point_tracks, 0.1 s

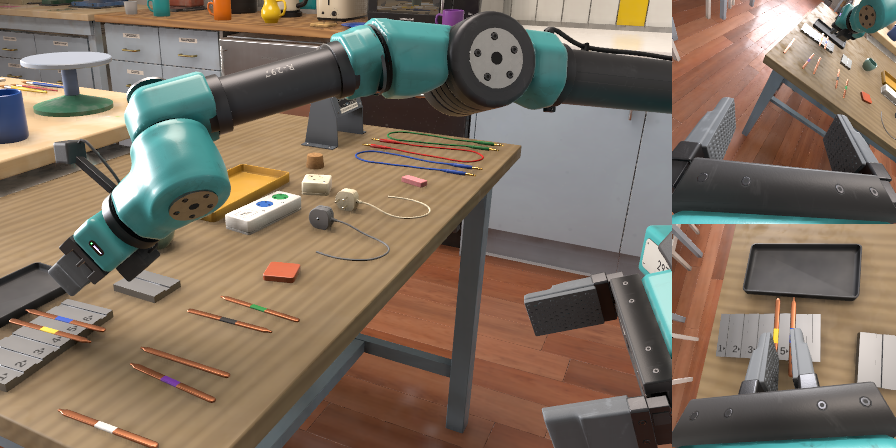R -293 54 731, -73 55 40, 21 -37 90, 16. L 155 100 461, -91 25 32, 11 -60 79, 94. Camera 1214, 1 -92 -39
0: (139.3, 211.4, 0.683)
1: (64.1, 278.3, 0.715)
2: (82.8, 264.0, 0.748)
10: (744.0, 332.1, 0.422)
11: (543.2, 307.7, 0.506)
12: (567.9, 434.1, 0.416)

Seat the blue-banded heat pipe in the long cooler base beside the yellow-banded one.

0: (146.7, 186.2, 0.667)
1: (59.1, 264.5, 0.681)
2: (98.7, 235.8, 0.750)
10: (743.9, 332.2, 0.422)
11: (543.2, 307.8, 0.506)
12: (567.9, 434.3, 0.416)
